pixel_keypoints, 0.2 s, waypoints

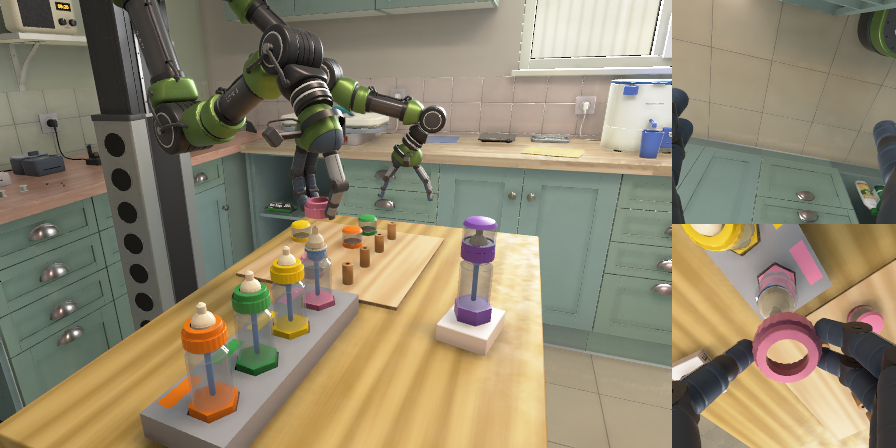R -24 -30 698, 2 94 35, -57 -28 77, 39, tips 0 -28 145, 12 29 147, -12 29 146. L 211 -91 1346, 2 94 33, -96 -7 26, 126, tips 0 75 145, 12 -74 147, -12 -74 147. Base. Camera 1262, -2 -94 -33

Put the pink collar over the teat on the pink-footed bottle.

R475364485486486493471475478t500512497i500490498m500490497 L569395500544452500592456500 B499500500
